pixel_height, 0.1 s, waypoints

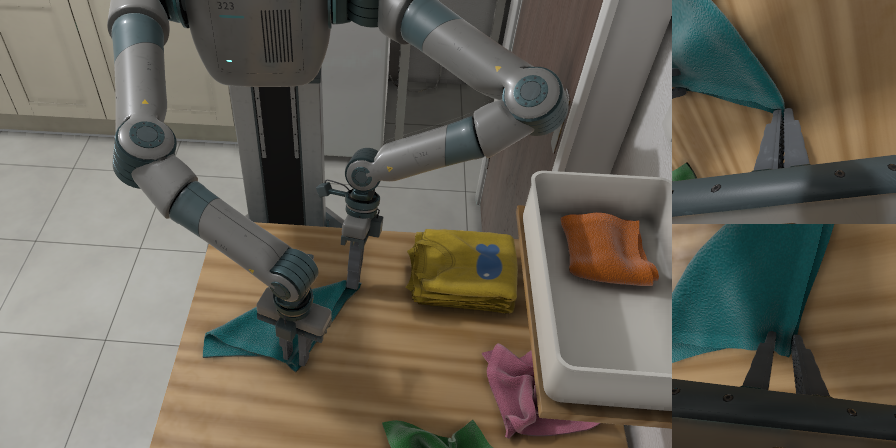R -89 1165 723, -3 100 2, 92 3 -39, 23. L 26 1157 899, -9 94 -33, 24 34 91, 3. Base. Camera 1184, -1 74 68, 100 1 0

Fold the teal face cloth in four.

R291353017500500501487 L352280027500500500499 B500501500
